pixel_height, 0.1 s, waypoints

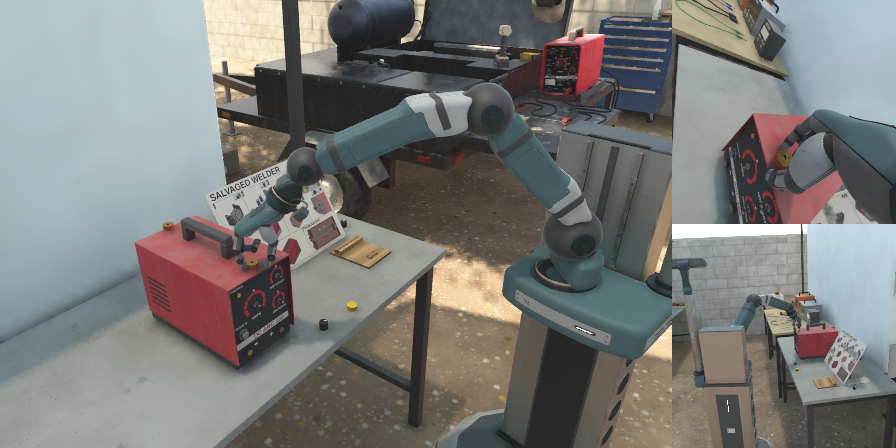R -180 570 939, 0 100 0, -100 0 -2, 19, tips 15 24 124, 16 73 126, 7 43 74. Base. Camera 816, -1 46 89, 100 2 0

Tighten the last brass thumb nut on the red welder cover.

R256257246500504500499t500500500i500497500m500500500 B500500500
